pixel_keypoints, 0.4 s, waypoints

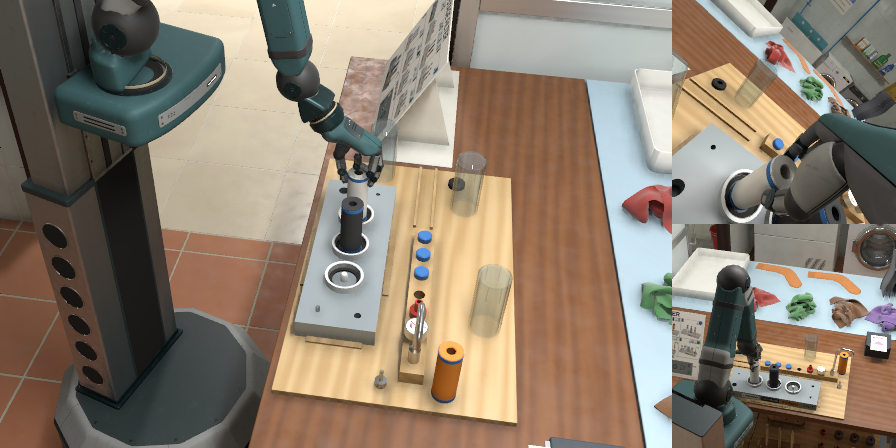R 44 -86 1531, -2 75 66, 98 16 -15, 19, tips 14 22 124, 15 68 125, 7 45 63. Base. Camera 1096, 3 -75 -66

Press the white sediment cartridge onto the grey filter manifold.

R524360504515436504527438505t504525493i504475491m500500500 B500500500
